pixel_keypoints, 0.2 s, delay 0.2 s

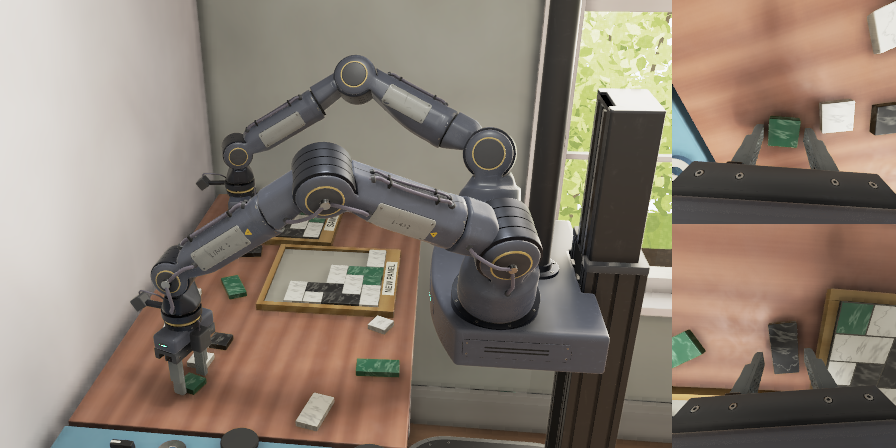R -220 34 1791, 2 89 45, -1 -45 89, 52. L -263 278 1352, 2 90 44, 47 -40 79, 52. Base. Camera 864, -2 -90 -44

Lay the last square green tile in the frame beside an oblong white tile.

R404452500407530500410510500 L348644500364715494347739506
